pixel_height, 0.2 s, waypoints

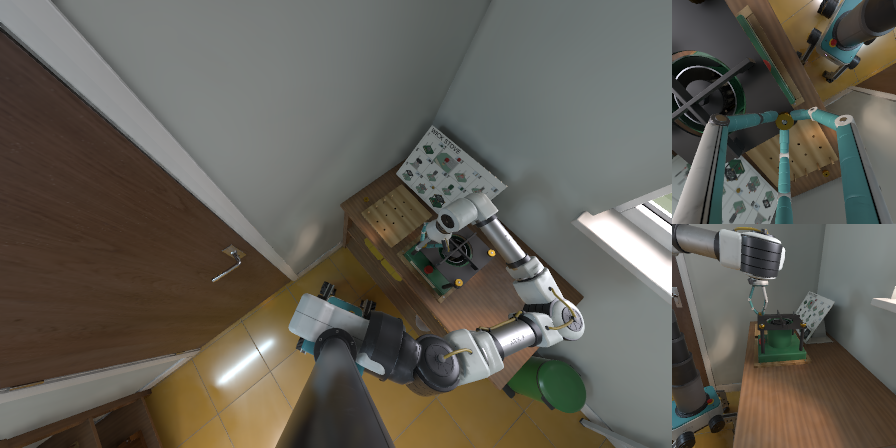R 349 938 284, 0 100 0, -91 0 42, 21, tips 0 -17 198, 15 8 198, -14 9 198. Base. Camera 1138, 0 93 37, 100 1 0

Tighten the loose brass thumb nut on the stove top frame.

R423243199500531500487t500499500i500501500m499500500 B500500500
